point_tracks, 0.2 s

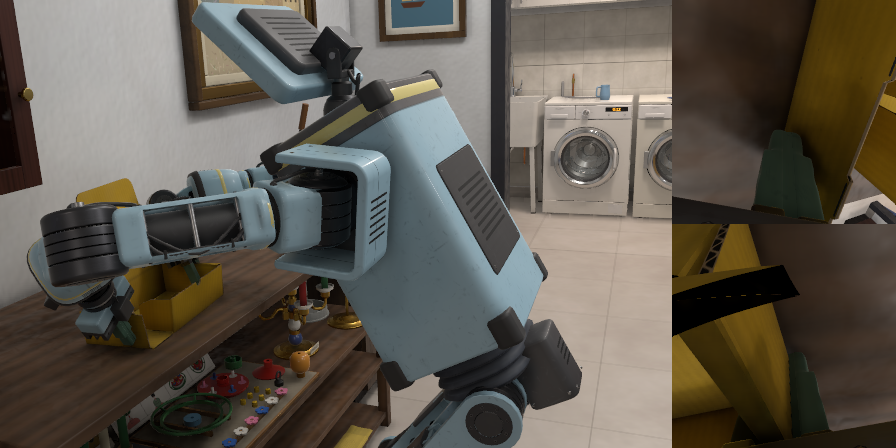R -311 145 1626, 41 90 13, 29 -26 92, 10. L -393 214 1318, 20 69 70, 23 -73 65, 0. Base. Camera 1344, -5 -97 -25
0: (178.6, 239.0, 1.611)
1: (198.2, 287.7, 1.612)
2: (204.2, 283.3, 1.640)
10: (99.0, 297.8, 1.234)
11: (128.9, 332.4, 1.324)
12: (124.4, 341.2, 1.311)
base: (0.000, 0.000, 0.000)

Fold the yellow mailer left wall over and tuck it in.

0: (178.0, 250.0, 1.618)
1: (201.6, 296.5, 1.616)
2: (207.3, 292.2, 1.642)
10: (101.5, 298.6, 1.239)
11: (131.1, 335.2, 1.326)
12: (126.3, 343.9, 1.312)
